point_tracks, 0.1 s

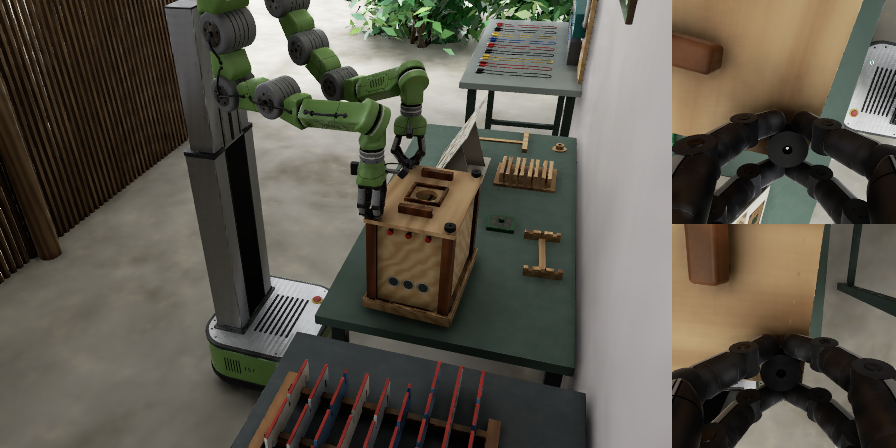R 92 -31 1495, 4 84 54, -29 53 -80, 2, tips 19 -11 146, 18 7 146, -18 6 146, -18 -7 147. L 214 -184 1727, 3 84 53, -99 -6 15, 3, tips 18 12 146, 18 -7 146, -18 -5 146, -18 8 146. Base. Camera 1085, -4 -84 -54
0: (371.0, 168.6, 1.430)
1: (372.3, 208.5, 1.504)
2: (370.2, 212.9, 1.487)
3: (0.019, -0.011, 0.146)
4: (0.018, 0.007, 0.146)
5: (-0.018, 0.006, 0.146)
6: (-0.018, -0.007, 0.147)
10: (409.5, 122.2, 1.663)
11: (404.0, 160.3, 1.729)
12: (412.0, 160.6, 1.725)
13: (0.018, 0.012, 0.146)
14: (0.018, -0.007, 0.146)
15: (-0.018, -0.005, 0.146)
16: (-0.018, 0.008, 0.146)
base: (0.000, 0.000, 0.000)

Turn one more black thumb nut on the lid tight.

0: (370.7, 168.4, 1.430)
1: (373.0, 208.7, 1.501)
2: (369.0, 212.3, 1.488)
3: (0.019, -0.006, 0.145)
4: (0.018, -0.002, 0.142)
5: (-0.018, -0.001, 0.143)
6: (-0.018, 0.001, 0.143)
10: (409.4, 121.9, 1.663)
11: (405.0, 159.6, 1.731)
12: (411.4, 160.7, 1.723)
13: (0.018, 0.007, 0.144)
14: (0.018, -0.001, 0.144)
15: (-0.018, 0.001, 0.143)
16: (-0.018, 0.000, 0.143)
